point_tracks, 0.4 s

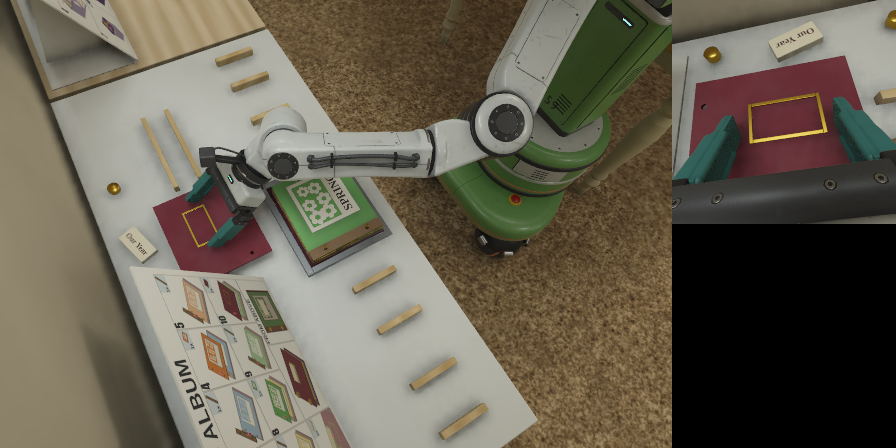R -239 -10 800, -69 60 40, -50 -80 34, 94. Base. Camera 773, 6 -43 -90
0: (244.6, 175.3, 0.752)
1: (217.5, 242.5, 0.780)
2: (193.0, 193.6, 0.819)
base: (0.000, 0.000, 0.000)

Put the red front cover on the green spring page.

0: (244.5, 175.6, 0.753)
1: (214.2, 236.4, 0.786)
2: (195.8, 199.6, 0.815)
